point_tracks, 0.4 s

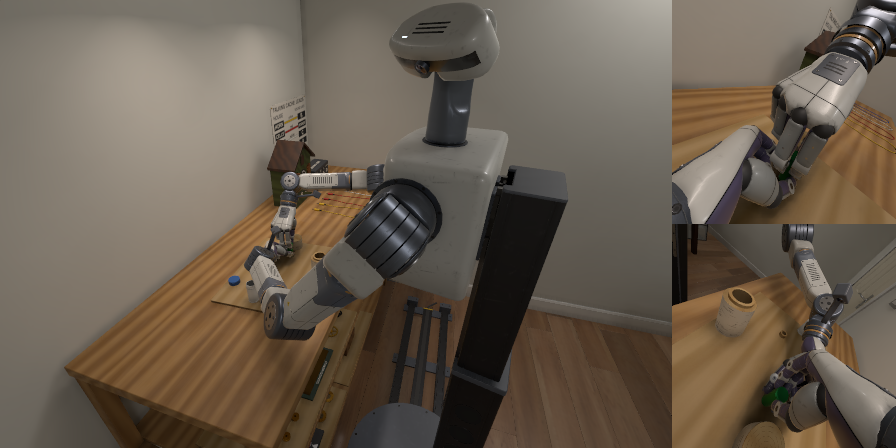R -170 72 1186, 2 86 51, -27 49 -83, 13, tips 15 32 124, 25 60 124, 7 61 125, -10 41 59, -21 40 54. L -173 103 1198, 63 22 74, 65 37 -66, 7, tips 15 -32 124, 15 -62 125, 7 -45 62, -10 -43 56, -22 -42 51. Base. Camera 711, -1 -87 -50
0: (285.4, 214.0, 1.125)
1: (290.4, 240.3, 1.200)
2: (286.9, 245.2, 1.172)
3: (0.015, 0.032, 0.124)
4: (0.025, 0.060, 0.124)
5: (0.007, 0.061, 0.125)
6: (-0.010, 0.041, 0.059)
7: (-0.021, 0.040, 0.054)
10: (262.4, 245.2, 1.109)
11: (290.3, 252.4, 1.189)
12: (286.2, 249.2, 1.207)
13: (0.015, -0.032, 0.124)
14: (0.015, -0.062, 0.125)
15: (0.007, -0.045, 0.062)
16: (-0.010, -0.043, 0.056)
17: (-0.022, -0.042, 0.051)
base: (0.000, 0.000, 0.000)

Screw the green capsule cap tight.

0: (286.4, 214.5, 1.126)
1: (292.0, 242.7, 1.189)
2: (286.8, 244.0, 1.183)
3: (0.018, 0.060, 0.113)
4: (0.022, 0.048, 0.120)
5: (0.006, 0.045, 0.117)
6: (-0.010, 0.042, 0.057)
7: (-0.021, 0.041, 0.051)
10: (262.4, 245.3, 1.109)
11: (289.8, 252.0, 1.191)
12: (286.8, 249.7, 1.205)
13: (0.016, -0.037, 0.123)
14: (0.016, -0.055, 0.123)
15: (0.007, -0.046, 0.062)
16: (-0.011, -0.043, 0.056)
